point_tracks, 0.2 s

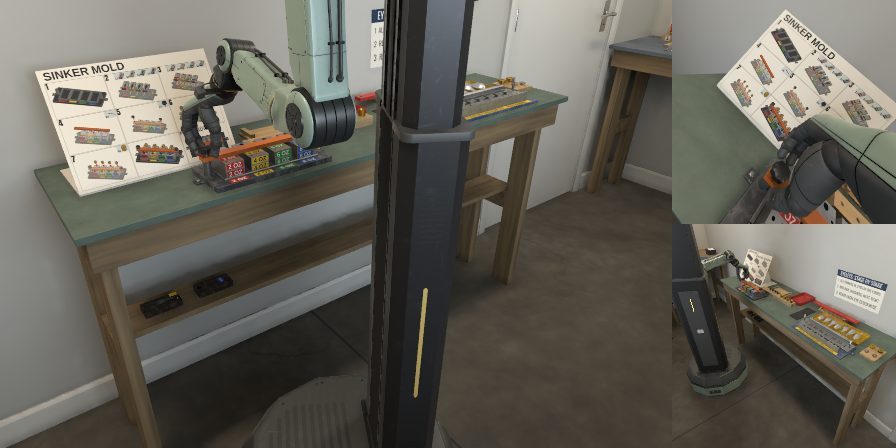R -316 -187 1292, -1 86 50, -76 -33 55, 46, tips 19 23 149, 30 89 150, 8 88 149, -13 49 80. Base. Camera 1420, -1 -87 -49
0: (198.7, 97.3, 1.231)
1: (213.2, 149.4, 1.274)
2: (196.1, 142.6, 1.310)
3: (0.019, 0.023, 0.149)
4: (0.030, 0.089, 0.150)
5: (0.008, 0.088, 0.149)
6: (-0.013, 0.049, 0.080)
base: (0.000, 0.000, 0.000)

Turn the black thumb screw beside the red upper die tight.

0: (198.8, 97.3, 1.232)
1: (215.0, 148.6, 1.280)
2: (193.4, 143.3, 1.305)
3: (0.020, 0.023, 0.148)
5: (0.008, 0.089, 0.149)
